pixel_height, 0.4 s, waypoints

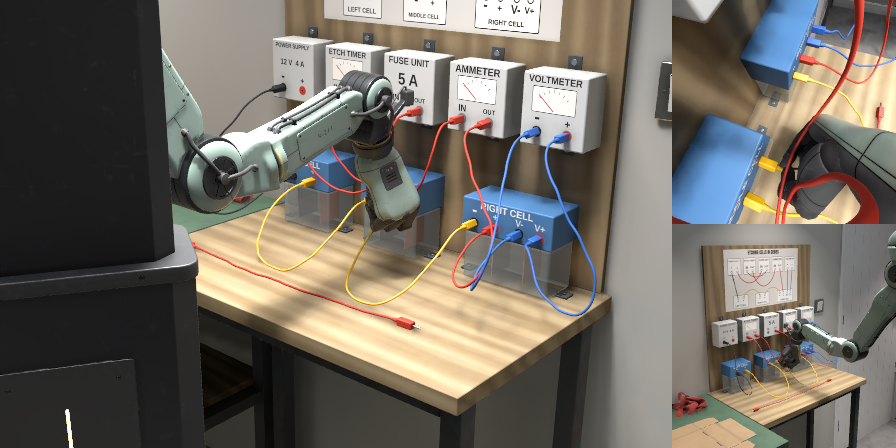R 81 503 1494, -21 68 70, 55 67 -50, 0, tips 19 52 127, 26 59 130, 8 54 76, -14 51 68. Base. Camera 592, 0 33 94, 100 0 0

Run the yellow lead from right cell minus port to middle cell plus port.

R379215092499499500516t504478503i497521501m500499508r500497511 B500500500
